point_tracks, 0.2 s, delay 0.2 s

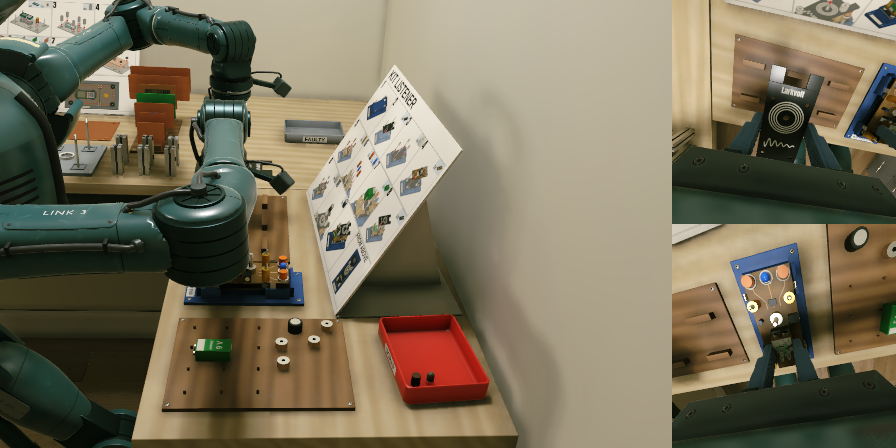R -166 49 1041, -7 88 46, 8 47 -88, 25. L -179 -103 1202, -7 88 46, 9 47 -88, 57. Base. Camera 584, 7 -89 -46
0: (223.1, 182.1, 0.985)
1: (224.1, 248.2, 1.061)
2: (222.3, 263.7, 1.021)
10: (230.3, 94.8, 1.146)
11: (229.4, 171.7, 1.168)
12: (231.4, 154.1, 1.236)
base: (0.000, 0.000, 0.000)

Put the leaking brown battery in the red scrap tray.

0: (223.1, 173.5, 0.980)
1: (223.6, 244.9, 1.044)
2: (222.8, 251.6, 1.026)
10: (230.1, 94.7, 1.146)
11: (229.3, 170.9, 1.170)
12: (231.2, 154.6, 1.233)
